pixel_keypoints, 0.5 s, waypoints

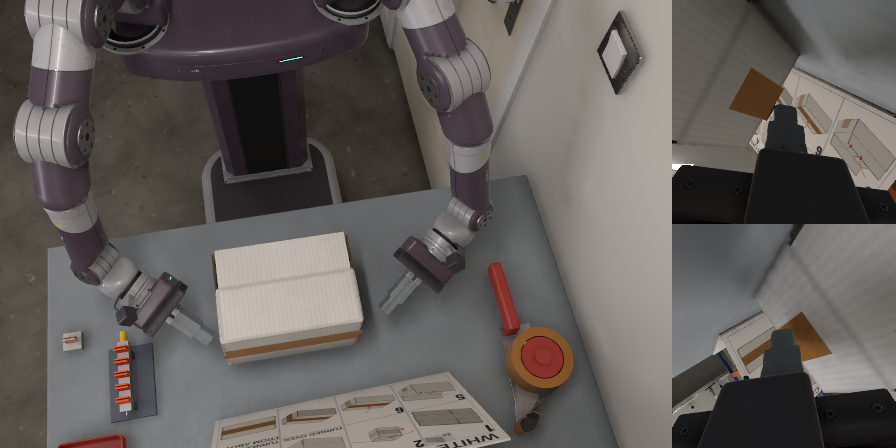R -226 193 1159, 79 58 19, 61 -79 -9, 0. L 91 144 1177, -65 76 1, 75 64 13, 0. Base. Camera 1205, 1 -42 -91

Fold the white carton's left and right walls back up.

R313606500368670500374656500 L589546508550628507541619507 B500500500
